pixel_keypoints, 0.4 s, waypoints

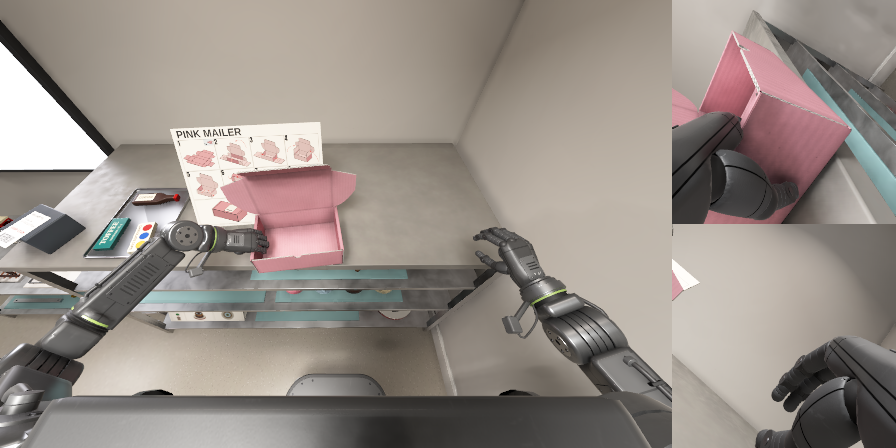R 319 49 496, -20 -18 96, -17 -96 -22, 24, tips 13 21 105, 17 58 105, 3 58 106, -11 58 103, -23 60 92. L -234 79 655, 4 31 95, -99 12 0, 5, tips 12 -41 102, 18 -59 104, 3 -59 105, -11 -59 102, -23 -60 92. Base. Head 0 52. Camera 1452, 0 -62 -79

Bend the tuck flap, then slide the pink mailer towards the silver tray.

R699561500642543499642520502t501501499i500499500m500499499r500499500l500498500 L375522507395537505401536505t501490495i500503499m500503499r501503499l501501500 B500500500
